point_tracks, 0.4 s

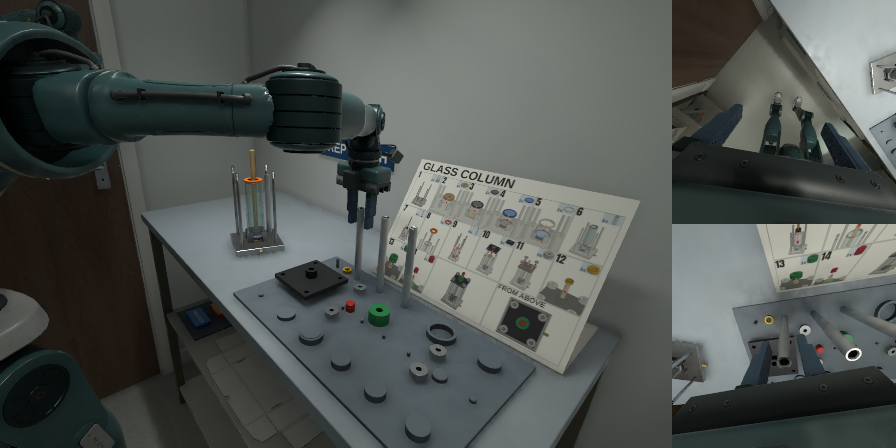R 53 -8 749, -3 93 36, 70 27 -65, 36. L -616 -260 835, -3 93 36, 97 12 -22, 110. Base. Camera 412, 3 -93 -36
0: (362.6, 164.4, 0.706)
1: (350.0, 215.9, 0.768)
2: (369.5, 222.8, 0.731)
10: (68.5, 60.9, 0.793)
11: (102.7, 116.7, 0.821)
12: (59.5, 114.3, 0.850)
base: (0.000, 0.000, 0.000)

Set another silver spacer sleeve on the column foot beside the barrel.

0: (362.6, 164.6, 0.706)
1: (356.1, 218.3, 0.756)
2: (363.0, 220.7, 0.743)
10: (68.4, 60.9, 0.793)
11: (102.6, 116.7, 0.821)
12: (59.5, 114.3, 0.850)
